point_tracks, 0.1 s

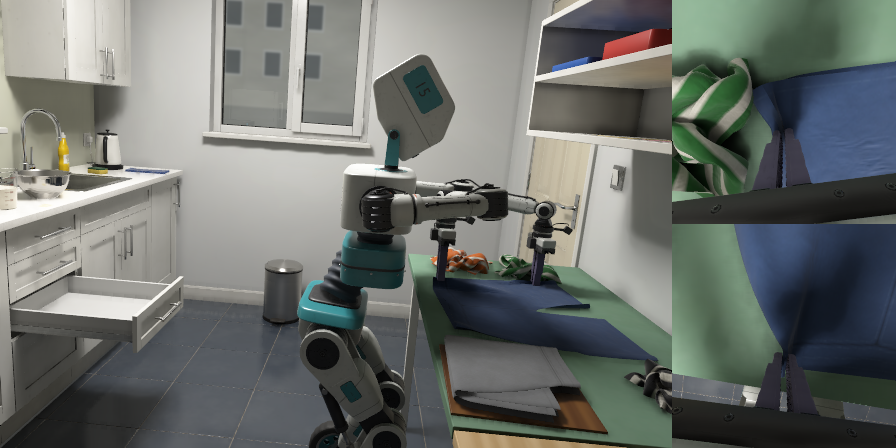R 348 174 1785, -6 99 15, 0 15 -99, 8. L 707 204 1899, -6 98 20, 5 21 -98, 6. Base. Camera 1353, 7 -98 -20
0: (442.9, 240.0, 1.766)
1: (438.6, 274.3, 1.799)
2: (440.3, 276.4, 1.771)
10: (539.2, 247.9, 1.874)
11: (535.9, 281.8, 1.886)
12: (532.9, 279.5, 1.911)
base: (0.000, 0.000, 0.000)

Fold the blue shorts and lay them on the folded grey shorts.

0: (443.9, 238.6, 1.755)
1: (439.4, 273.0, 1.788)
2: (440.9, 275.0, 1.764)
10: (541.0, 246.1, 1.854)
11: (537.9, 280.2, 1.868)
12: (535.5, 278.4, 1.888)
